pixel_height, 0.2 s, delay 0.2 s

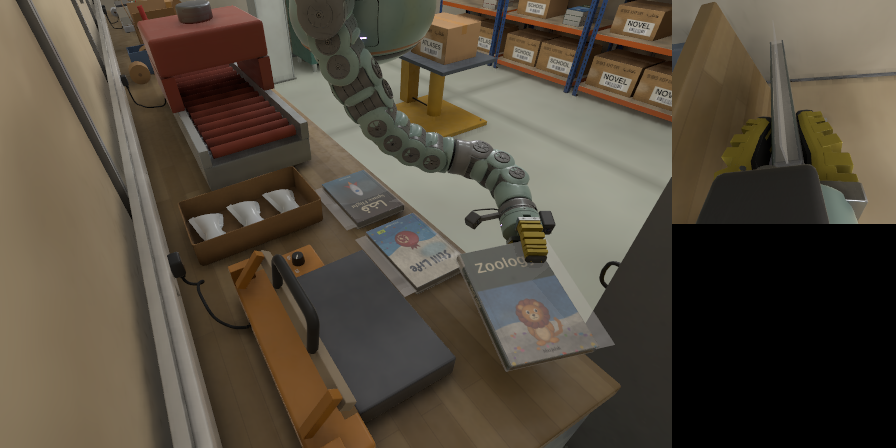R 311 510 478, -9 20 -98, -1 -98 -20, 20. Camera 630, -4 64 77, 100 7 0

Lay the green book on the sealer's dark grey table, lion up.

R522255138495501501483
